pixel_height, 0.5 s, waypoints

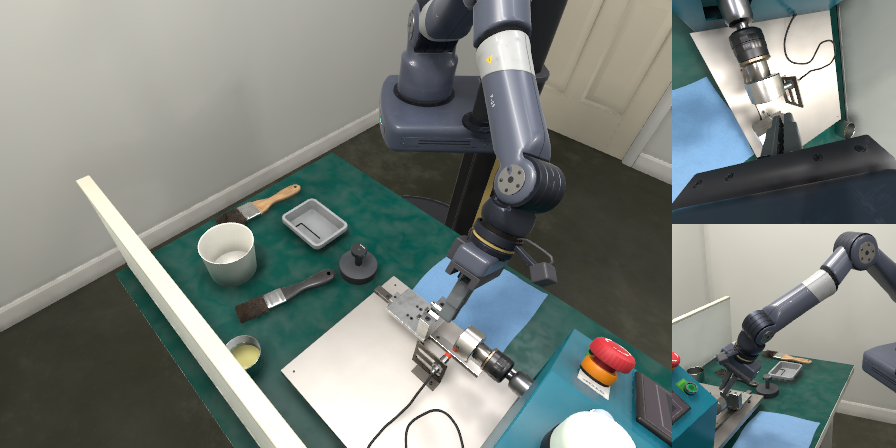R 175 549 336, -37 87 -34, -63 -50 -59, 4. Camera 681, 0 72 69, 100 0 0

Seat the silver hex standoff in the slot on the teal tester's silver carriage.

R445318109499500499496
